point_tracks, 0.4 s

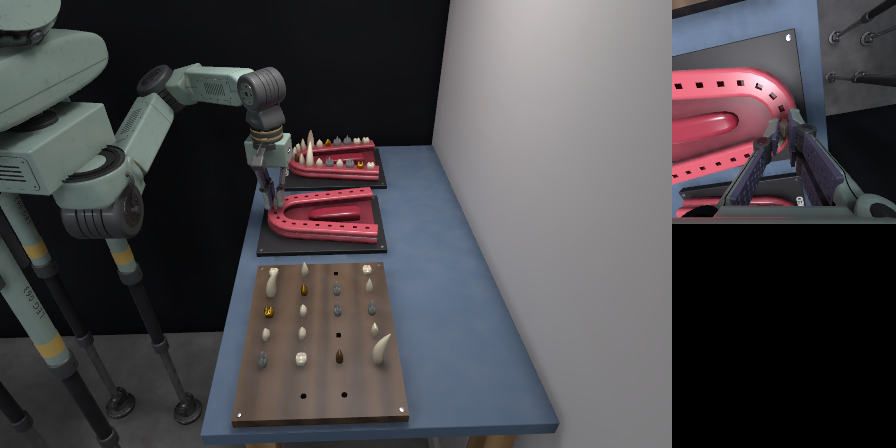R -135 -57 970, 2 80 60, -99 -8 15, 10. Camera 584, -1 -80 -59
0: (268.1, 148.4, 0.898)
1: (280.8, 197.9, 0.967)
2: (267.7, 196.9, 0.972)

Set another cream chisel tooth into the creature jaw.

0: (268.5, 152.1, 0.903)
1: (285.5, 201.4, 0.971)
2: (263.7, 199.7, 0.978)
